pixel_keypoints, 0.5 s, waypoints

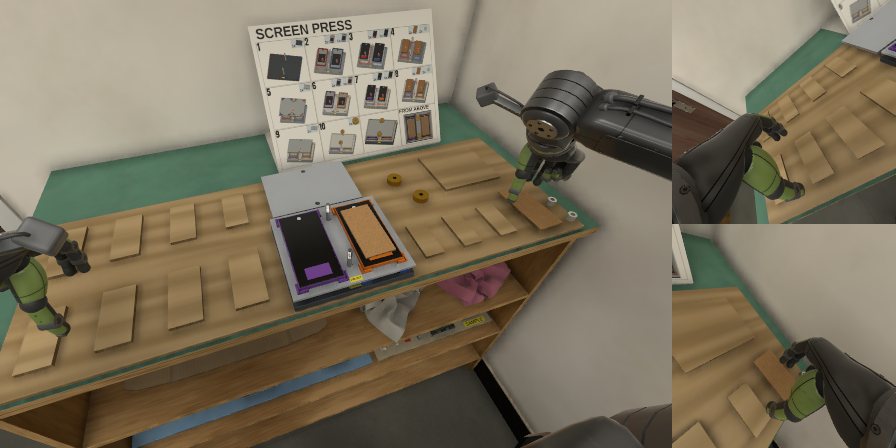R 346 -70 606, 0 69 72, 75 -48 45, 62, tips 15 9 125, 24 85 125, 7 86 126, -10 40 66, -22 39 59. L -339 89 415, 0 69 72, 33 68 -66, 76, tips 15 -1 124, 24 -92 125, 7 -92 125, -10 -40 66, -22 -39 59. Base. Head -19 46. Camera 466, 0 -70 -72

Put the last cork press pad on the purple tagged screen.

R731366545684456555715443521t500500500i500500500m500500500r500500500l500500500 L163506502225651505240562498t500500500i500500500m500500500r500500500l500500500 B500500500
